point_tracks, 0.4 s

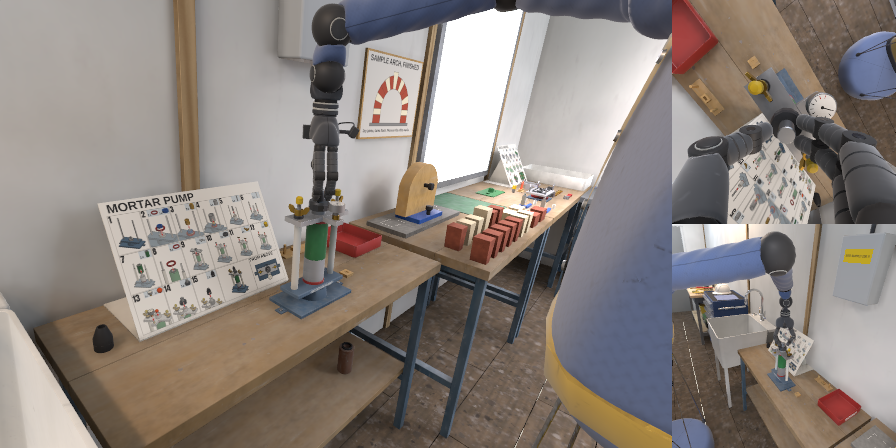R -38 -87 933, -7 93 35, 21 36 -91, 29, tips 0 -26 176, 15 25 178, -15 25 178. Base. Camera 528, 9 -94 -33
0: (322.5, 139.0, 0.891)
1: (317.8, 185.4, 0.955)
2: (321.2, 190.8, 0.911)
3: (0.000, -0.026, 0.176)
4: (0.015, 0.025, 0.178)
5: (-0.015, 0.025, 0.178)
base: (0.000, 0.000, 0.000)

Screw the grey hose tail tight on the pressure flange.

0: (321.7, 139.0, 0.890)
1: (310.7, 186.1, 0.944)
2: (326.7, 190.2, 0.920)
